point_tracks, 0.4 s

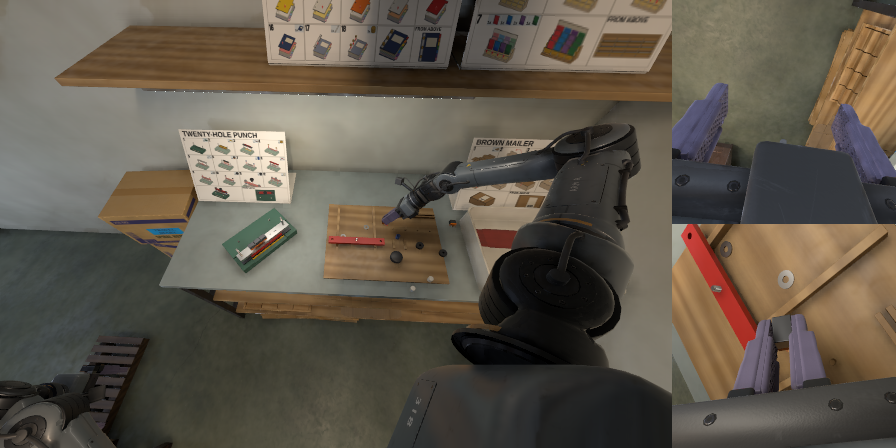R 198 -19 870, -59 48 65, 43 -49 76, 15. L -537 405 525, 0 53 85, 0 -85 53, 94. Base. Camera 811, 0 -53 -85
0: (411.1, 201.3, 0.793)
1: (384.9, 220.3, 0.857)
2: (387.2, 216.0, 0.883)
10: (51.0, 403.3, 0.424)
11: (118.3, 366.9, 0.556)
12: (91.8, 428.2, 0.495)
base: (0.000, 0.000, 0.000)

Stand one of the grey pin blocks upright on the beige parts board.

0: (420.7, 197.1, 0.818)
1: (392.0, 212.2, 0.881)
2: (392.2, 208.9, 0.895)
10: (51.0, 403.3, 0.424)
11: (118.3, 366.9, 0.555)
12: (91.8, 428.2, 0.495)
